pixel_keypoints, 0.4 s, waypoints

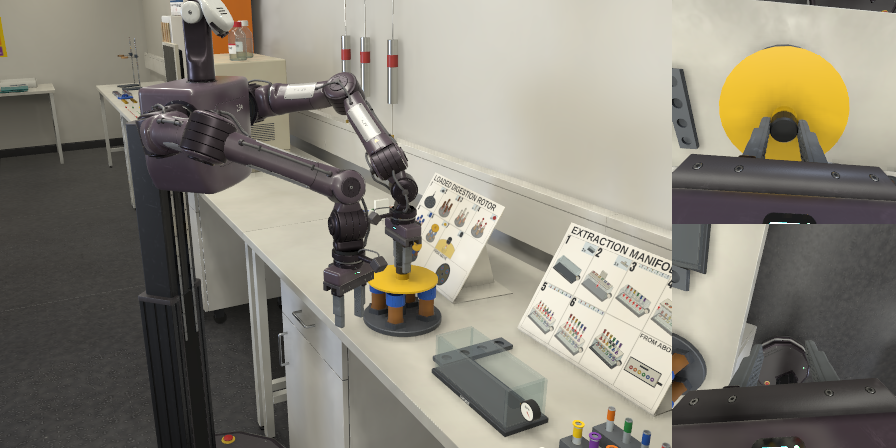R 29 197 1415, 2 95 32, -66 25 -70, 53. L 172 107 1717, 2 95 32, -40 -28 87, 33. Base. Camera 810, -2 -95 -32

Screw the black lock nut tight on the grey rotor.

R512558500 L565495500559554504571567496 B500500500
